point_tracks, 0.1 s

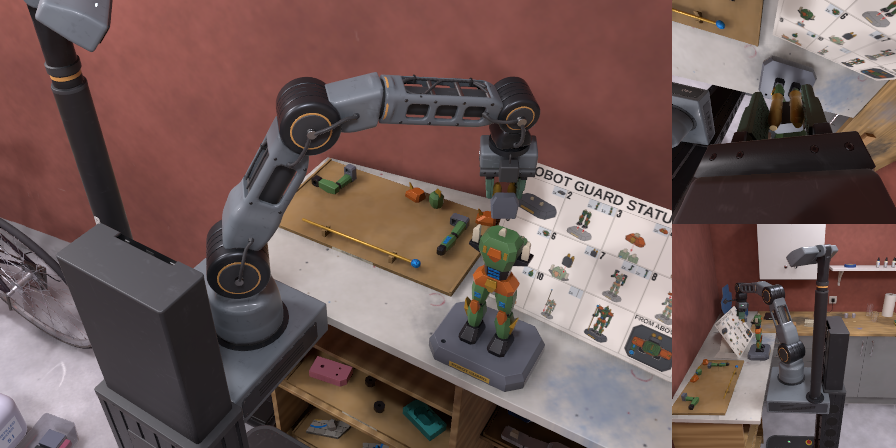R 307 -67 1315, 9 68 73, 99 2 -14, 41. Base. Camera 1121, -4 -77 -64
0: (509.0, 136.0, 1.228)
1: (486.0, 186.0, 1.320)
2: (520.3, 186.5, 1.311)
base: (0.000, 0.000, 0.000)

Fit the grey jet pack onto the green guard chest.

0: (516.9, 136.7, 1.194)
1: (497.6, 185.4, 1.290)
2: (526.2, 189.9, 1.275)
